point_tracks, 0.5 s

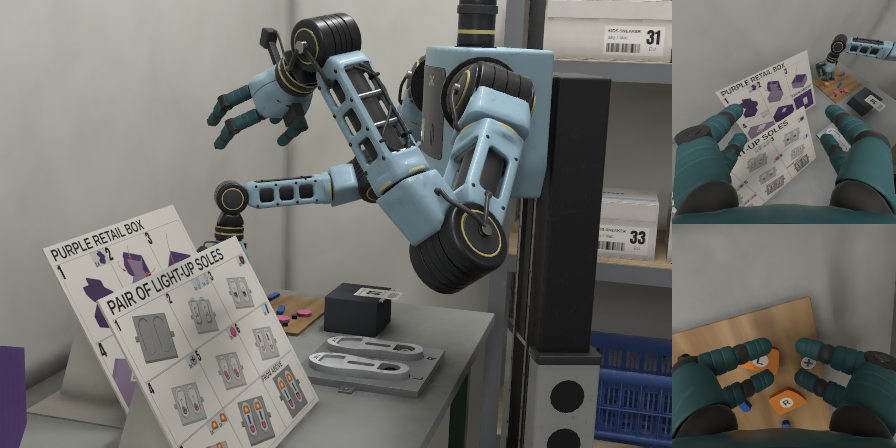R -228 164 2007, -6 99 12, -85 -12 52, 19, tips 19 -18 109, 19 18 109, -19 18 109, -19 -18 109. L -122 -135 1380, -50 42 76, 81 -9 58, 85, tips 19 51 131, 19 -51 131, -19 -51 131, -19 51 131. Base. Camera 592, 3 -98 -19
0: (227.6, 245.0, 1.993)
1: (232.2, 303.8, 1.997)
2: (217.2, 300.8, 2.017)
3: (0.019, -0.018, 0.109)
4: (0.019, 0.018, 0.109)
5: (-0.019, 0.018, 0.109)
6: (-0.019, -0.018, 0.109)
10: (288.1, 83.6, 1.289)
11: (280.4, 127.0, 1.410)
12: (216.6, 129.5, 1.349)
13: (0.019, 0.051, 0.131)
14: (0.019, -0.051, 0.131)
15: (-0.019, -0.051, 0.131)
16: (-0.019, 0.051, 0.131)
base: (0.000, 0.000, 0.000)

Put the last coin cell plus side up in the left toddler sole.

0: (217.7, 251.5, 2.021)
1: (221.8, 309.5, 2.026)
2: (207.2, 306.2, 2.046)
3: (0.019, -0.019, 0.109)
10: (288.0, 83.6, 1.288)
11: (280.5, 127.0, 1.410)
12: (216.5, 129.6, 1.349)
15: (-0.019, -0.052, 0.131)
